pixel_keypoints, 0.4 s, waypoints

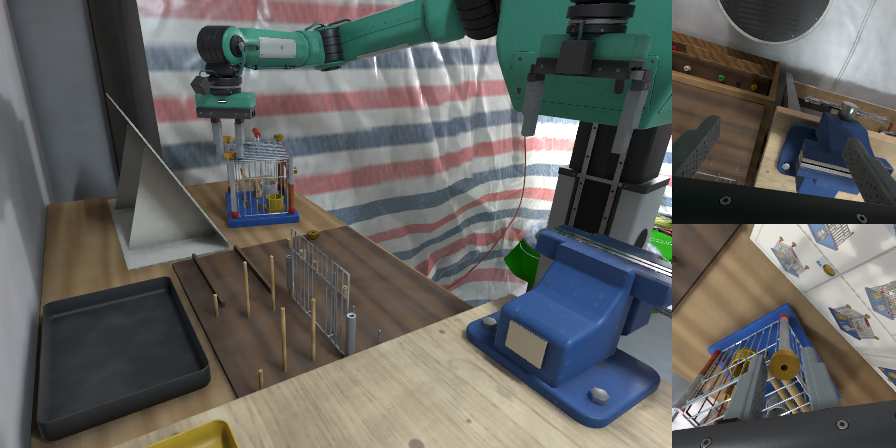R -225 -153 913, -2 92 39, -100 -5 6, 32. L 310 -118 567, -2 92 39, 59 32 -74, 110. Base. Camera 387, 2 -92 -39

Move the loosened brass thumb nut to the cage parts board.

R389304502398395480390387521 L755217500 B500500500
